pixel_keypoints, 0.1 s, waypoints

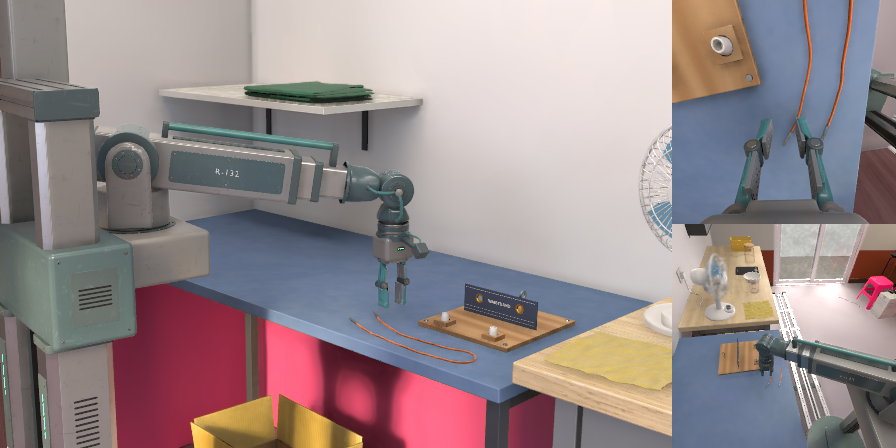R 115 151 1934, 0 98 22, -83 12 -55, 30. Base. Camera 622, 0 -98 -22

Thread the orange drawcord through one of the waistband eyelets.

R550524503559607501537611505 B500500500
